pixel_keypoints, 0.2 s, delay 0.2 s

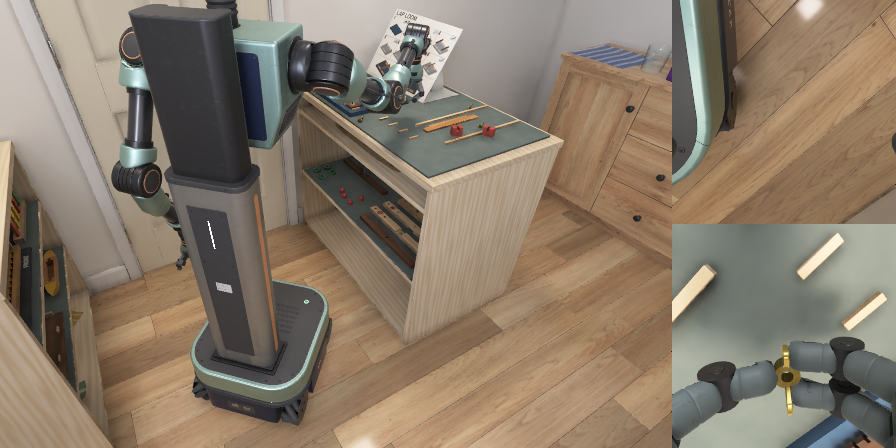R 253 -447 1523, -6 76 65, -98 -16 10, 4, tips 0 -12 129, 12 9 130, -12 10 130. L -520 180 1552, -6 77 63, -96 -23 18, 126, tips 0 75 145, 12 -74 147, -12 -74 147. Base. Camera 1480, 0 -78 -62

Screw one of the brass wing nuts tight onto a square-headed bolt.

R547261527547309526543310522t500505498i500496498m500495498 L356535500 B500500500
